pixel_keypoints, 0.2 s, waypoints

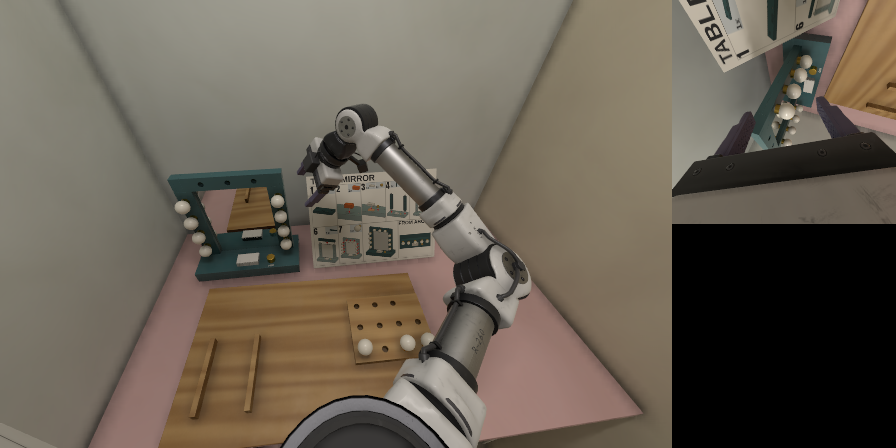R -78 -96 640, -53 43 73, 26 90 -34, 86. Base. Head 15 42. Camera 668, 0 -74 -67

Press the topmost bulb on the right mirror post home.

R490385515463412512469459490 B500500500
